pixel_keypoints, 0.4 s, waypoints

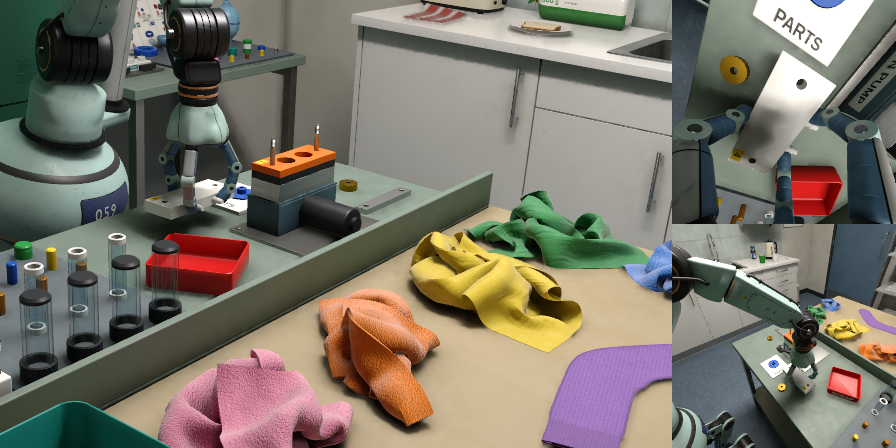R -214 -43 1511, -6 93 35, 81 25 -53, 66, tips 0 -48 147, 33 19 146, -32 19 146. Base. Camera 570, 6 -93 -36

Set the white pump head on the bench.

R360378509342481506376497511t500518497i488487496m510488496 B500500500
